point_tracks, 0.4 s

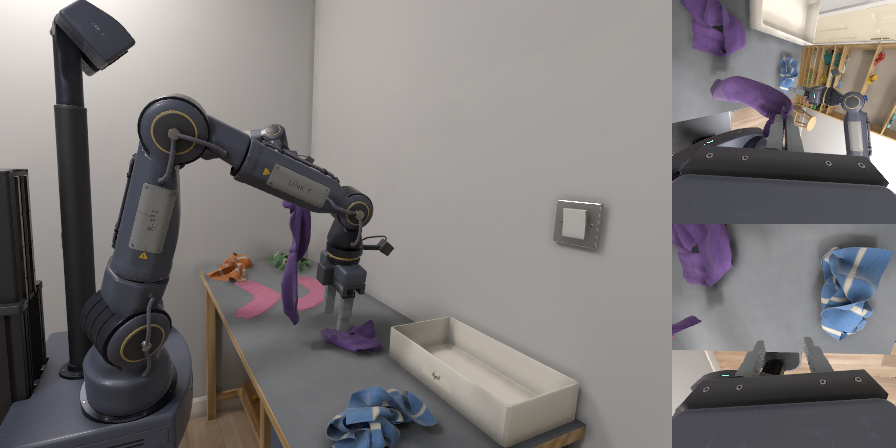R -1 181 765, -12 95 30, 43 32 -85, 55. L -108 -70 1006, 31 79 -53, 34 -61 -71, 3. Base. Camera 1231, 4 -99 -14
0: (342.0, 258.8, 0.730)
1: (326.8, 305.0, 0.797)
2: (342.9, 324.7, 0.734)
10: (282.7, 163.6, 1.070)
11: (294.6, 193.2, 0.997)
12: (292.2, 199.1, 1.014)
base: (0.000, 0.000, 0.000)

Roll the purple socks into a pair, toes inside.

0: (342.1, 258.7, 0.730)
1: (326.8, 304.9, 0.797)
2: (342.9, 324.6, 0.733)
10: (283.4, 146.0, 1.017)
11: (295.9, 174.3, 0.941)
12: (294.0, 180.3, 0.955)
